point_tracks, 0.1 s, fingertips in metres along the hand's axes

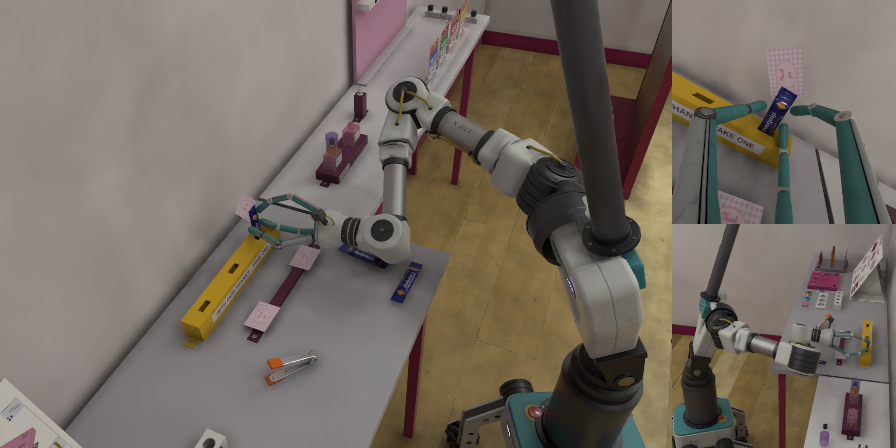R -166 -12 1297, -92 -13 36, 36 -64 68, 36, tips 0 -37 200, 16 9 199, -15 9 199. Base. Camera 947, -4 -74 -68
0: (309.1, 224.8, 1.254)
1: (254.1, 225.8, 1.278)
2: (265.3, 209.9, 1.316)
3 thumb: (0.000, -0.037, 0.200)
4 index: (0.016, 0.009, 0.199)
5 middle: (-0.015, 0.009, 0.199)
base: (0.000, 0.000, 0.000)

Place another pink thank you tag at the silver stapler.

0: (309.7, 224.8, 1.253)
1: (254.7, 225.8, 1.278)
2: (265.8, 209.9, 1.316)
3 thumb: (0.000, -0.036, 0.200)
5 middle: (-0.016, 0.009, 0.199)
